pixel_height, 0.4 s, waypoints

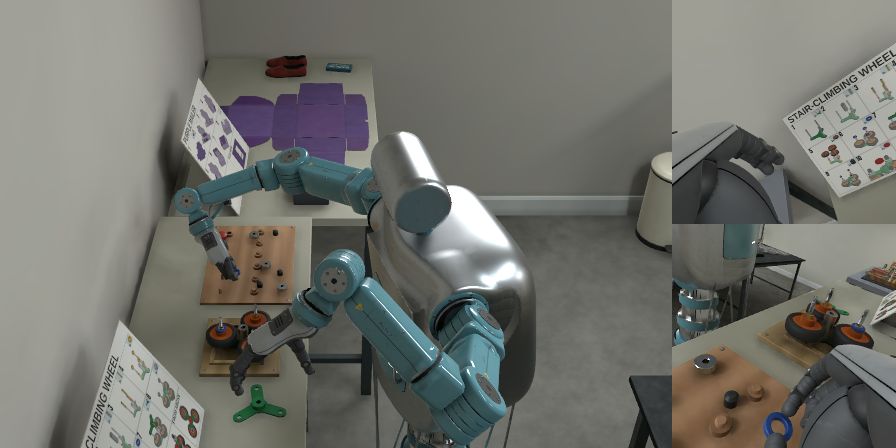R -251 1406 1770, 41 91 10, 22 1 -98, 10, tips 18 28 107, 18 63 108, 7 44 68. L -95 1015 1016, 0 100 0, 96 0 29, 96, tips 15 12 123, 21 -106 124, 4 -106 125. Base. Camera 1437, 0 58 82, 100 0 0

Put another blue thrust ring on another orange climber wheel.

R243280078499511500490t500503498i500496498m500501497 L273375423 B500500500
